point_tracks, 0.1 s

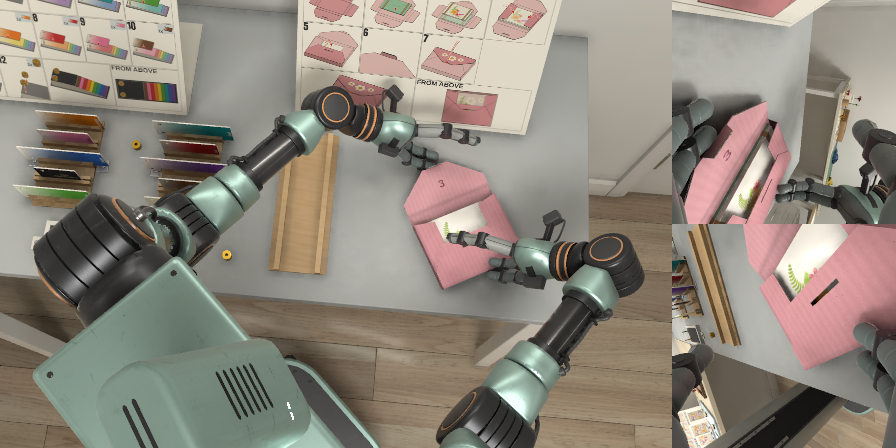R 230 50 1276, -70 -4 71, 63 43 64, 107, tips 0 -63 145, 12 59 147, -12 64 146. L 194 -126 1340, 89 24 39, 44 -21 -87, 104, tips 0 61 146, 12 -60 146, -12 -60 147. Base. Camera 1308, 0 -30 -95
0: (541.4, 258.7, 1.190)
1: (455.3, 237.1, 1.235)
2: (495.7, 268.7, 1.317)
3: (0.000, -0.063, 0.145)
4: (0.012, 0.059, 0.147)
5: (-0.012, 0.064, 0.146)
10: (388.0, 129.3, 1.293)
11: (469.8, 138.4, 1.285)
12: (428.7, 159.8, 1.394)
13: (0.000, 0.061, 0.146)
14: (0.012, -0.060, 0.146)
15: (-0.012, -0.060, 0.147)
base: (0.000, 0.000, 0.000)

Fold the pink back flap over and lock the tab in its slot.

0: (540.7, 259.2, 1.193)
1: (454.3, 237.3, 1.236)
2: (495.1, 269.7, 1.320)
4: (0.012, 0.066, 0.145)
5: (-0.012, 0.063, 0.146)
10: (391.1, 130.5, 1.277)
11: (473.9, 139.7, 1.269)
12: (432.0, 161.3, 1.378)
13: (0.000, 0.062, 0.146)
